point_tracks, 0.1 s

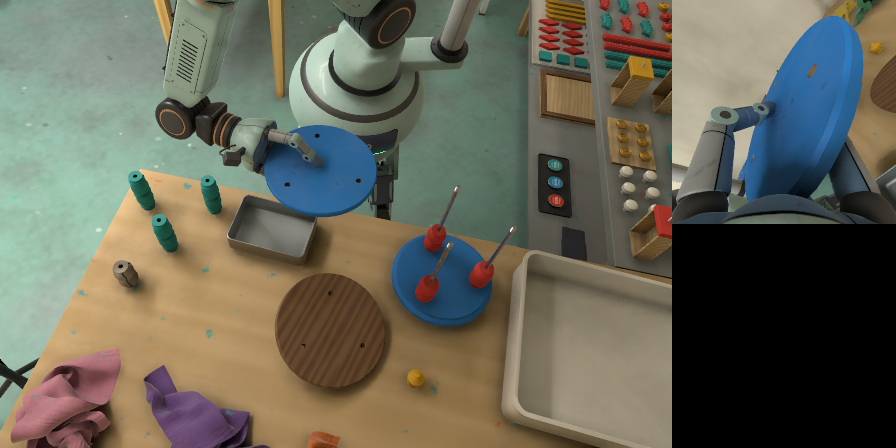R -36 -95 851, 91 40 -8, -13 48 87, 3, tips 0 -18 145, 5 3 145, -3 3 146. Base. Camera 962, 6 -52 -85
0: (250.8, 140.2, 0.861)
1: (314.7, 163.4, 0.841)
2: (313.4, 171.2, 0.861)
3: (0.000, -0.018, 0.145)
4: (0.005, 0.003, 0.145)
5: (-0.003, 0.003, 0.146)
base: (0.000, 0.000, 0.000)

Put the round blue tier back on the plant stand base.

0: (275.0, 149.6, 0.840)
1: (346.6, 157.0, 0.804)
2: (339.7, 183.6, 0.870)
3: (0.000, 0.021, 0.115)
4: (-0.037, -0.021, 0.088)
5: (0.039, -0.022, 0.085)
